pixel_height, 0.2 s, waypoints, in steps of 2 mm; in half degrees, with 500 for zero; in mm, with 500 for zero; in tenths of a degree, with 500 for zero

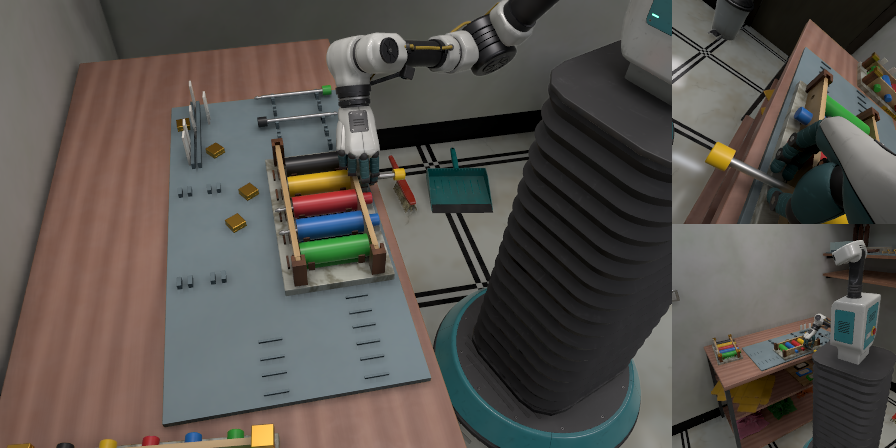R 52 745 825, 2 100 0, 11 0 -99, 14, tips 15 32 124, 24 61 125, 6 61 125, -10 40 66, -22 39 58. Base. Camera 1621, -1 73 68, 100 1 0

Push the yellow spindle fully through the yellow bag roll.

R381159453500500500501t499500500i500500500m500499500r500500500l500500500 B500500500
